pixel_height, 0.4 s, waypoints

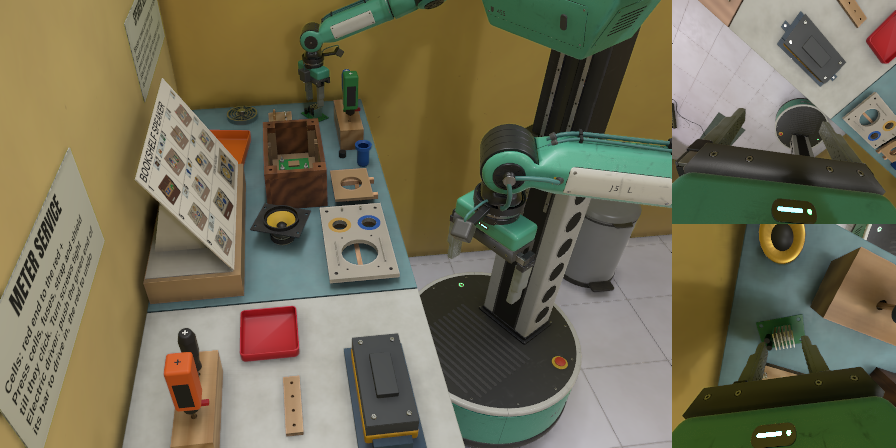R -79 900 1674, 0 100 0, 60 0 -80, 50. L 219 629 618, 0 100 0, -60 0 80, 110. Base. Camera 963, -1 65 76, 100 1 0

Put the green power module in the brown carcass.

R314106035500500500460 L482270334500500500500 B500500500
